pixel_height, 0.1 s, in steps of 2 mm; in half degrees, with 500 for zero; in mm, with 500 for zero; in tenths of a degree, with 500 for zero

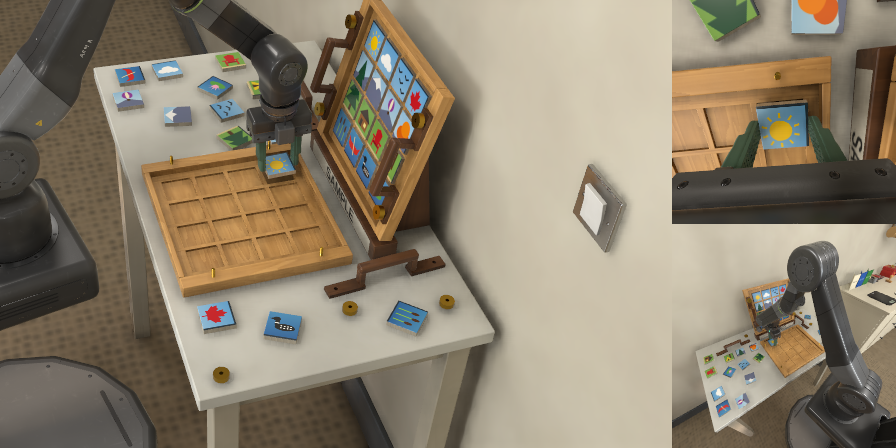R -18 1158 1444, 2 100 5, 94 -4 34, 53. Base. Camera 2019, 5 67 74, 100 -8 0

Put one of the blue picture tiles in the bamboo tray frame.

R277162428500500500490 B500500500
